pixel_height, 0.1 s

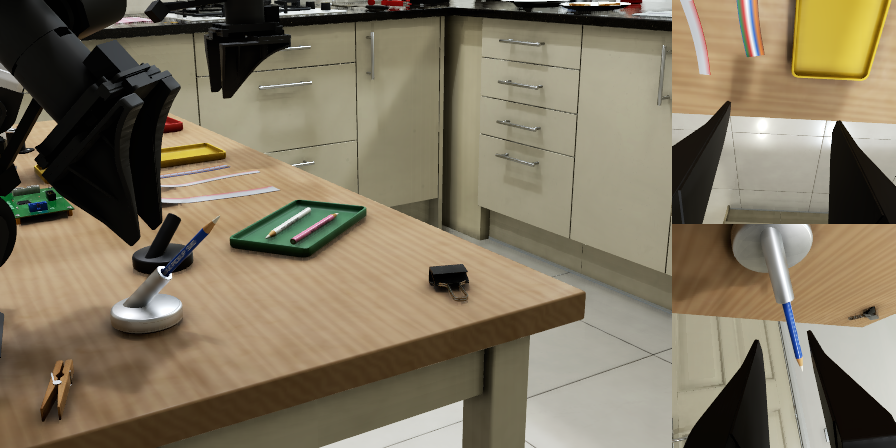R -166 202 655, 66 74 -16, 28 -5 96, 34. L -175 179 1253, 1 100 -1, -35 2 94, 75. Camera 291, -1 30 95, 100 2 0

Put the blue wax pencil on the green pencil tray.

R153233079499496496500
